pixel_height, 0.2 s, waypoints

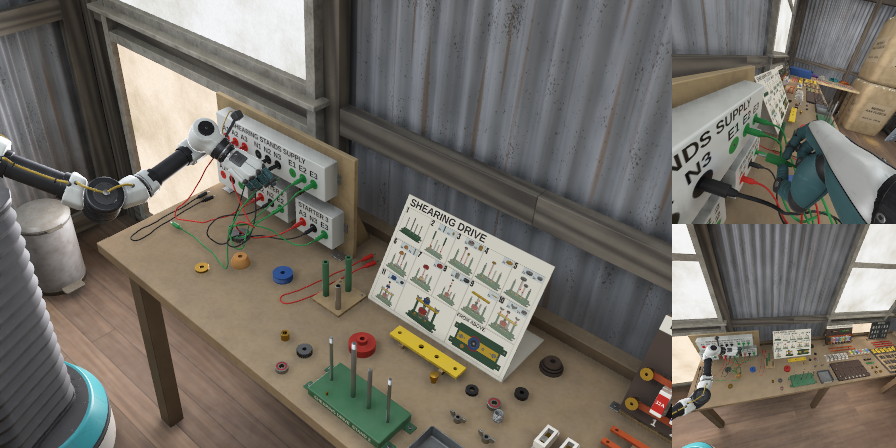R -182 1043 1595, 48 86 14, 63 -24 -74, 1, tips 18 36 106, 19 58 107, 6 45 63, -10 43 56, -22 42 50. Base. Camera 1271, 0 59 81, 100 0 0

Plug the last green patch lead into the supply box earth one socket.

R278182225496496500499t501509496i502490494m500500501r500500500l500500500 B500500500
